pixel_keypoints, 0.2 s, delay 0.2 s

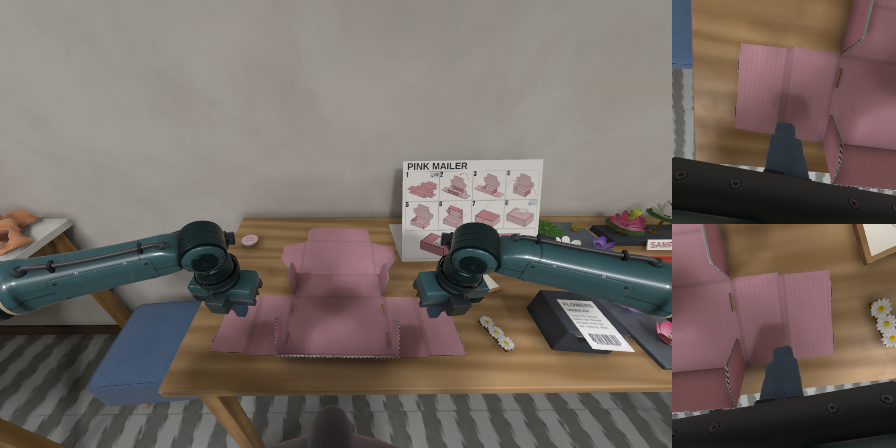R 202 180 521, -1 69 72, 100 -6 7, 0. L -196 179 525, 1 70 72, 100 6 -8, 0. Base. Camera 559, 0 -80 -60

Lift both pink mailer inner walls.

R642576653621633598628631600 L364571660385628603375625607 B500500500
